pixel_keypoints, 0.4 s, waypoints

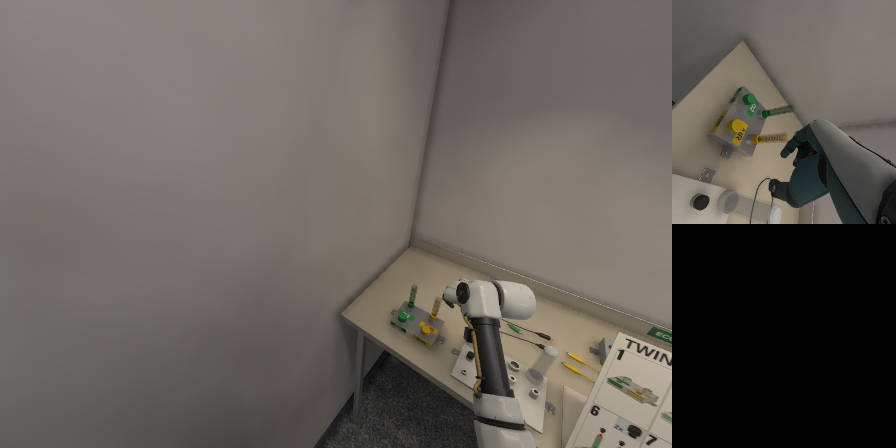R 353 247 707, 38 63 68, -60 -39 70, 20, tips 15 22 125, 15 71 126, 7 43 74, -10 41 66, -21 39 59. Base. Camera 719, 0 -87 -49

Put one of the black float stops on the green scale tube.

R634665498641693498627677498t500499500i500500500m500500500r500500500l500500500 B500500500
